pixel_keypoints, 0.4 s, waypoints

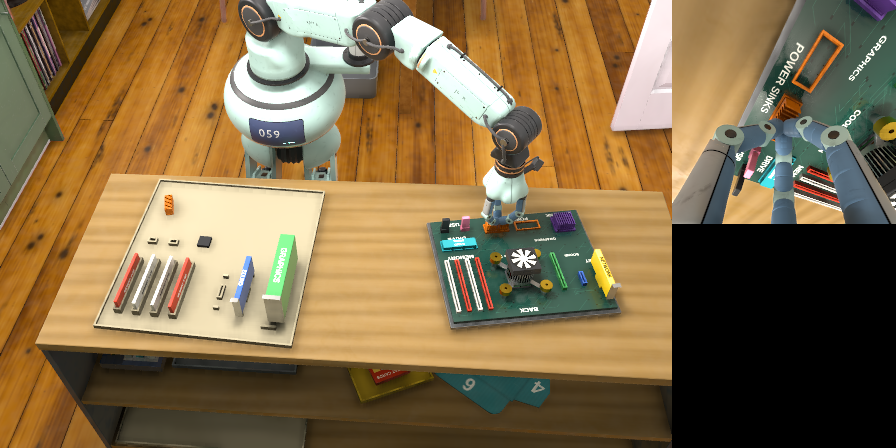R 360 -12 1507, 4 68 74, 7 73 -68, 0, tips 0 -8 145, 6 3 144, -6 3 144. Base. Camera 1176, -4 -67 -74

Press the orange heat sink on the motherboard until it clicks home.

R667444512657491516661511506t500520488i476486480m523487481 B500500500
